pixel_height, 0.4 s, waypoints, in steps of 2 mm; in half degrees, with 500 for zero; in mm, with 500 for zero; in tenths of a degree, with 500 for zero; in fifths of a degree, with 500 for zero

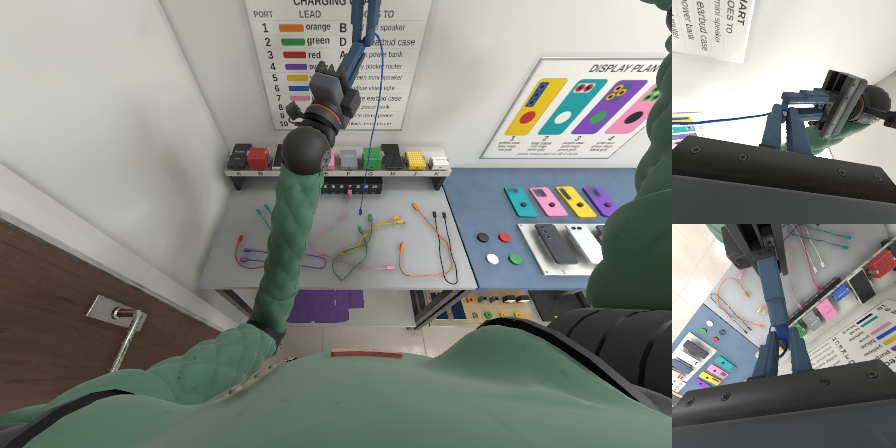R 50 154 530, -1 100 0, -87 0 50, 15. L 38 176 509, 44 -46 77, -23 -89 -40, 8. Base. Head -9 54. Camera 1549, 0 82 58, 100 0 0

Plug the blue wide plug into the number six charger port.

R363036698500500500485 L355053687500500500513 B500500500
